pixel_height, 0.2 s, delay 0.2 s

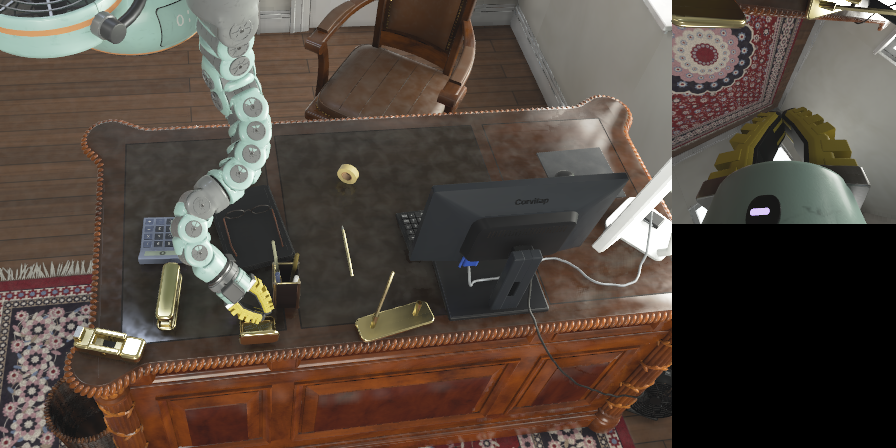R -48 1285 756, 72 62 -31, 67 -51 54, 0. Camera 1503, 6 79 61, 100 -8 0

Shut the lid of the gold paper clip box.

R262320175500500500501
